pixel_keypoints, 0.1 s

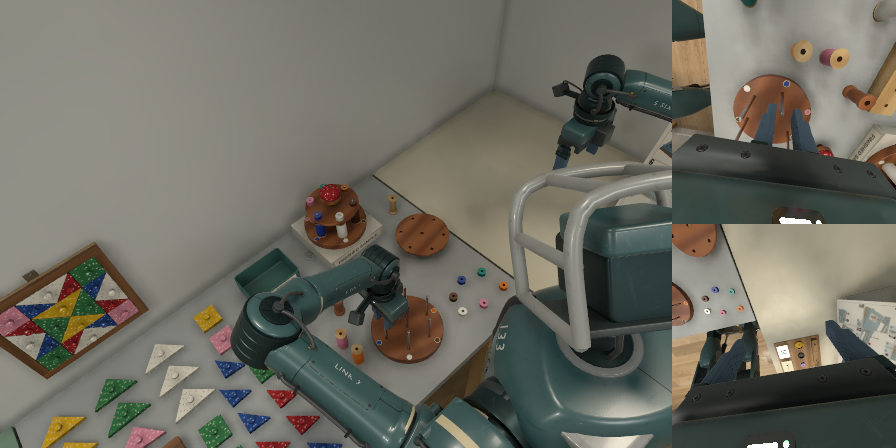R 501 -130 1054, 12 63 77, 77 -55 33, 110. L 104 207 1093, 12 63 77, -63 -55 55, 22. Base. Camera 1089, -12 -63 -77

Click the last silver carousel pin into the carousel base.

R752339500 L527585484525620486537639485 B500500500
